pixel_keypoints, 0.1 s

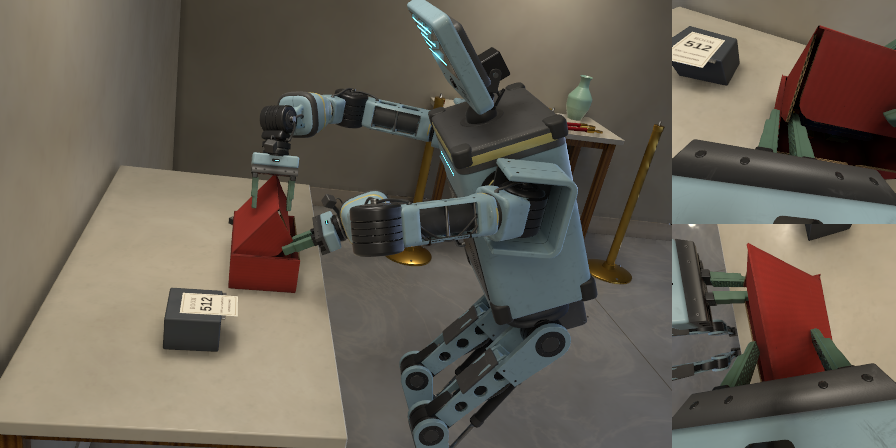R -156 -47 1629, -8 100 -1, -98 -8 -17, 73. L -112 54 1564, -93 35 8, -9 -45 89, 14. Base. Camera 1627, 15 -90 -41

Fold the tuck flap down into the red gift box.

R439397500452472500417468501 L508506498460528498461538498 B500500500
